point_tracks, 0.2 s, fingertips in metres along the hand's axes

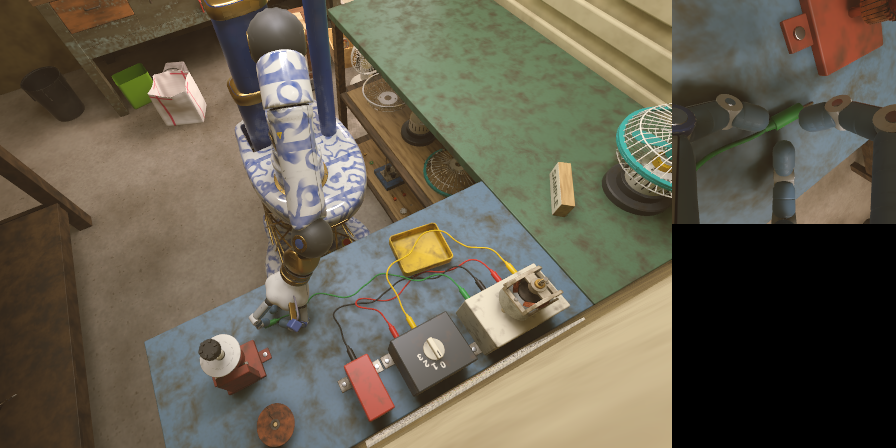R -136 208 770, -37 74 56, -89 -46 2, 26, tips 0 -21 132, 18 10 132, -18 10 133. Base. Camera 775, -7 -50 -86
0: (288.7, 283.9, 0.702)
1: (281.5, 324.5, 0.770)
2: (262.7, 314.5, 0.771)
3 thumb: (0.000, -0.021, 0.132)
4 index: (0.018, 0.010, 0.132)
5 middle: (-0.018, 0.010, 0.133)
base: (0.000, 0.000, 0.000)

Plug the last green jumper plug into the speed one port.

0: (288.8, 285.5, 0.709)
1: (281.7, 325.7, 0.776)
2: (263.0, 315.8, 0.777)
5 middle: (-0.018, 0.010, 0.132)
